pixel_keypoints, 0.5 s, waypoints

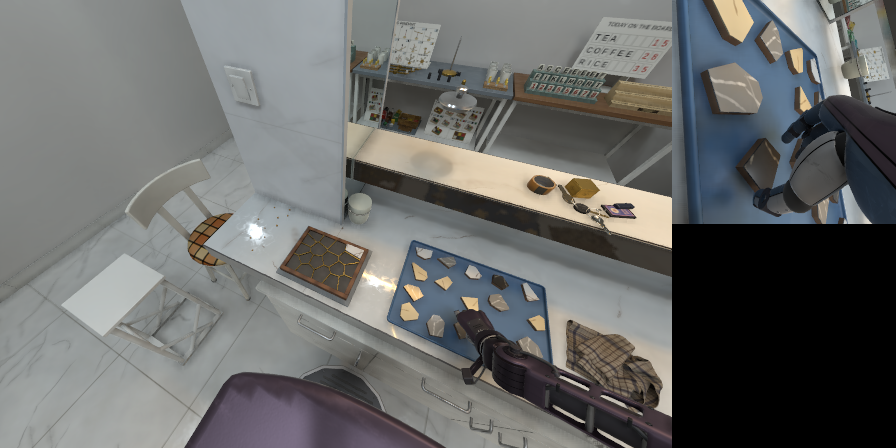R 352 282 609, 36 48 80, -26 -77 58, 34, tips 12 7 104, 13 72 105, 5 37 62, -8 34 55, -18 33 50. Base. Camera 687, 0 -62 -79

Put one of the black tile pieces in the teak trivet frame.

R630647523631668523621642515t500506500i500493500m500500500l500500500 B500500500
